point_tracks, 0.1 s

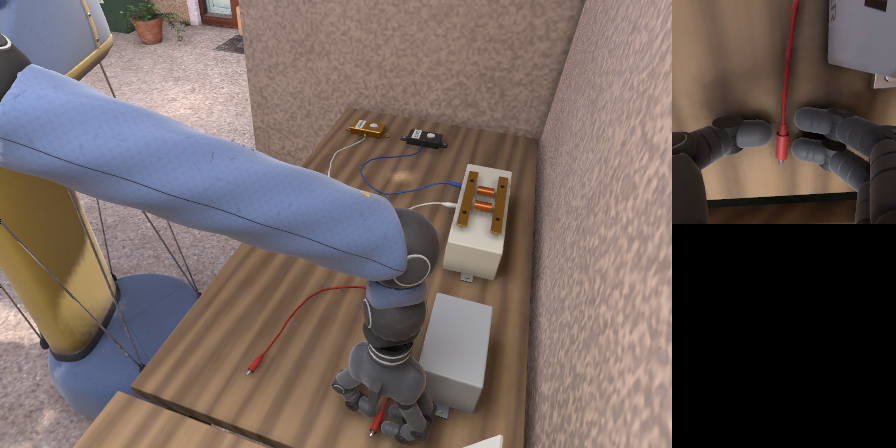R 71 309 739, -1 78 63, 89 30 -36, 17, tips 0 -22 156, 15 18 158, -15 18 158. Camera 707, 1 -77 -63
0: (385.0, 374.2, 0.663)
1: (368.7, 412.0, 0.745)
2: (390.4, 422.5, 0.732)
3: (0.000, -0.022, 0.156)
4: (0.015, 0.018, 0.158)
5: (-0.015, 0.018, 0.158)

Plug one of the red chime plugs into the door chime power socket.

0: (384.5, 375.9, 0.665)
1: (373.2, 415.8, 0.744)
2: (384.7, 421.4, 0.737)
3: (0.000, -0.008, 0.149)
4: (0.015, 0.005, 0.153)
5: (-0.015, 0.005, 0.153)
